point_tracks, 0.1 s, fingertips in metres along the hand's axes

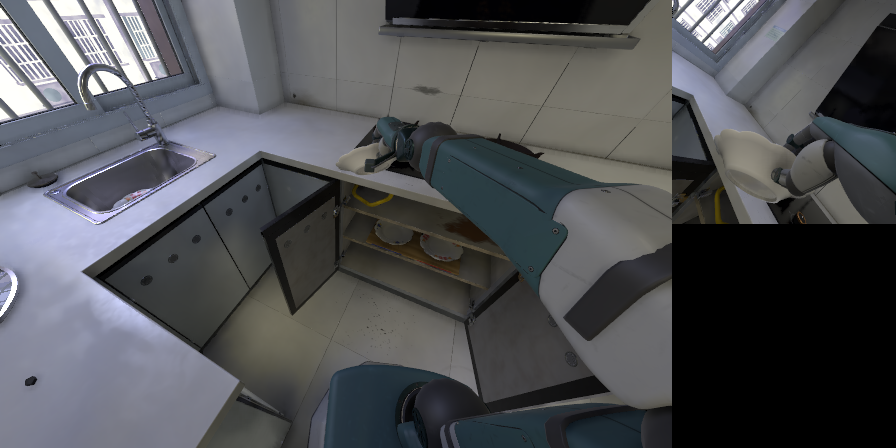R 110 -184 572, -6 21 98, -10 -97 20, 0, tips 14 40 122, 24 54 125, 5 56 124. Base. Head 6 46. Camera 1273, 0 -70 -72
0: (392.5, 120.2, 0.454)
1: (378.5, 154.6, 0.570)
2: (377.4, 147.5, 0.574)
3 thumb: (0.014, 0.040, 0.122)
4 index: (0.024, 0.054, 0.125)
5 middle: (0.005, 0.056, 0.124)
base: (0.000, 0.000, 0.000)
head: (0.099, 0.800)

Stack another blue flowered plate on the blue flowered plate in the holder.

0: (392.2, 119.9, 0.454)
1: (378.1, 154.3, 0.569)
2: (377.0, 147.1, 0.573)
3 thumb: (0.017, 0.053, 0.118)
4 index: (0.021, 0.042, 0.119)
5 middle: (0.005, 0.047, 0.119)
base: (-0.028, 0.001, -0.063)
head: (0.097, 0.800)
